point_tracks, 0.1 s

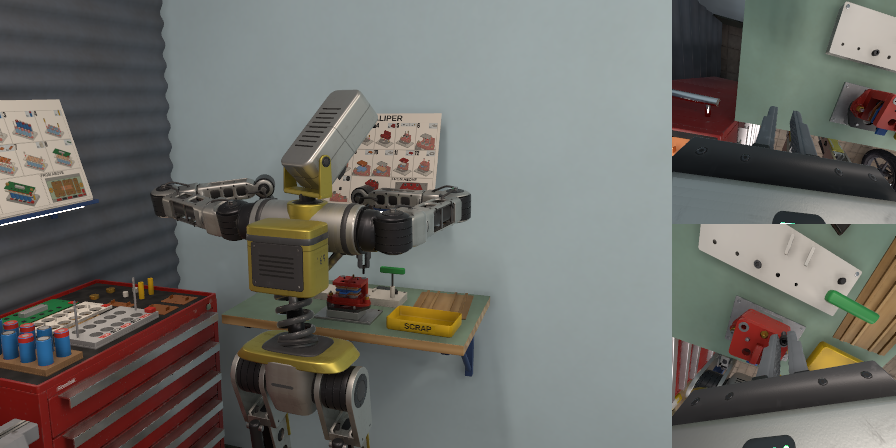R 84 121 1957, 1 97 23, 96 -7 27, 11. L -200 84 1985, 7 95 32, 93 6 -37, 19. Base. Camera 651, -1 -98 -20
0: (362.7, 224.4, 1.929)
1: (357.7, 263.2, 1.952)
2: (367.5, 262.3, 1.961)
10: (266.4, 213.2, 1.946)
11: (276.0, 250.7, 1.977)
12: (264.7, 249.7, 1.992)
base: (0.000, 0.000, 0.000)

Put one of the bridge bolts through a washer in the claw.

0: (362.8, 225.1, 1.914)
1: (359.9, 264.4, 1.934)
2: (366.0, 263.7, 1.942)
10: (266.5, 213.3, 1.946)
11: (276.0, 250.7, 1.977)
12: (264.7, 249.7, 1.992)
